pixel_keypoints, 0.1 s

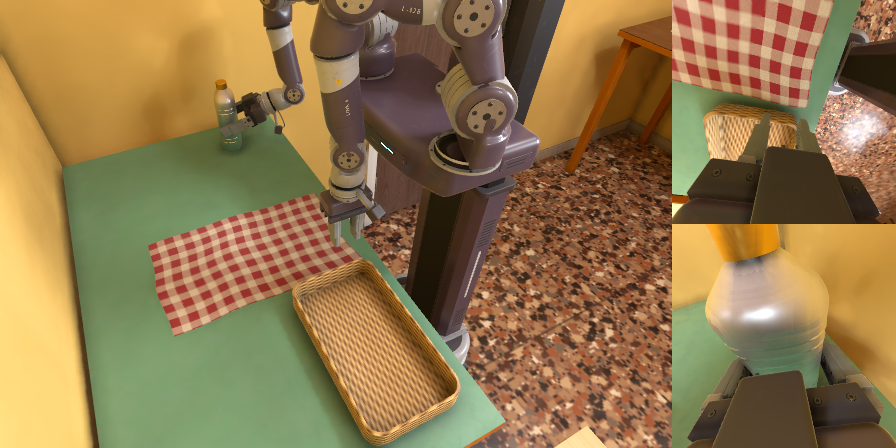R -329 -301 1333, -92 38 12, -19 -69 69, 87. L 20 24 958, -1 71 70, 90 -31 32, 38. Base. Camera 799, 0 -71 -70

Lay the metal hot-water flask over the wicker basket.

R425320497389357501389333493 B500500500
